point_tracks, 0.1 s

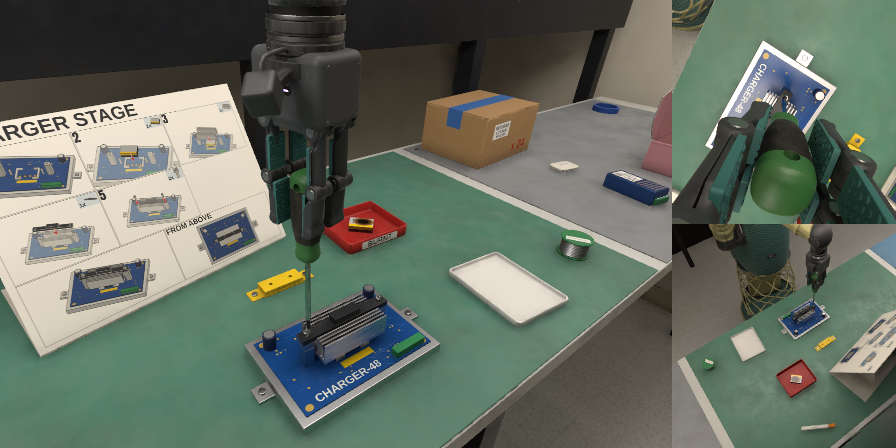R -29 -18 420, -3 86 51, -77 -34 53, 31. Base. Camera 440, 3 -86 -51
0: (305.1, 80.2, 0.359)
1: (325.4, 213.2, 0.406)
2: (287.6, 196.9, 0.433)
base: (0.000, 0.000, 0.000)

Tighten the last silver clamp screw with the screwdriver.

0: (305.3, 79.4, 0.358)
1: (326.9, 206.9, 0.415)
2: (285.6, 202.0, 0.422)
